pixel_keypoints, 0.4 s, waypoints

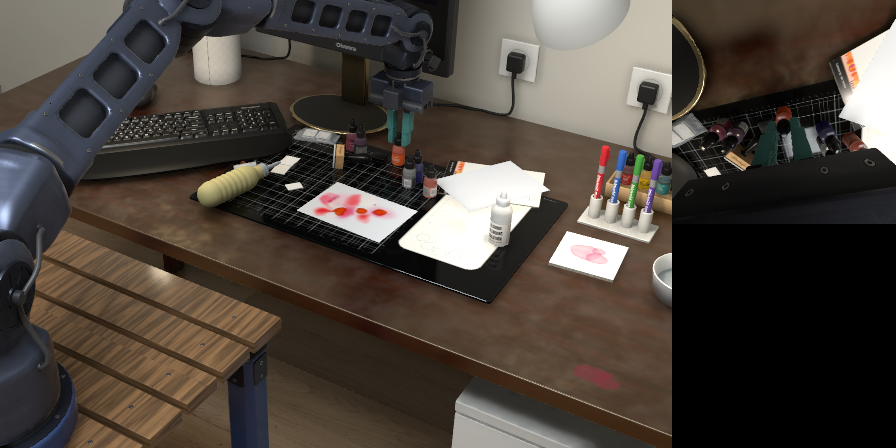R 122 -167 1838, -1 84 53, 85 29 -44, 18. Camera 1658, 1 -84 -54

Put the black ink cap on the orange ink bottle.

R565284500549366501575374500
